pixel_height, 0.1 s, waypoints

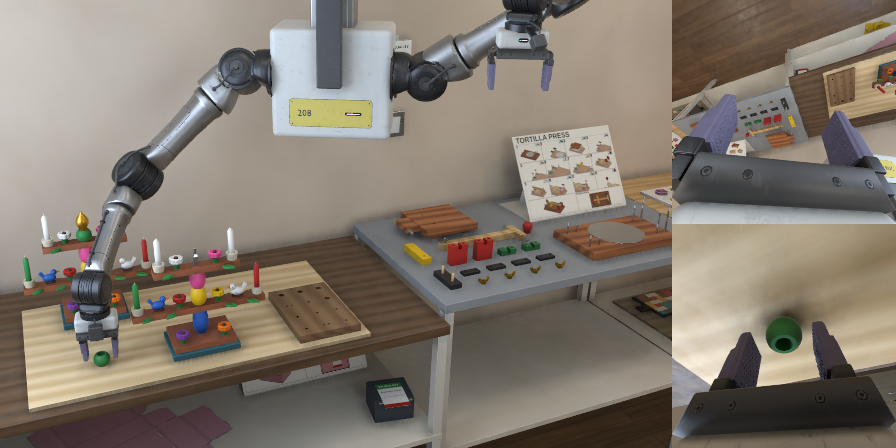R -569 989 1564, 0 100 0, 97 0 23, 58. L 361 318 1488, 0 100 0, -99 0 12, 94. Base. Camera 1037, 0 39 92, 100 0 0

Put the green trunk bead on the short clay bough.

R101357031500501500475 L517082718 B500500500
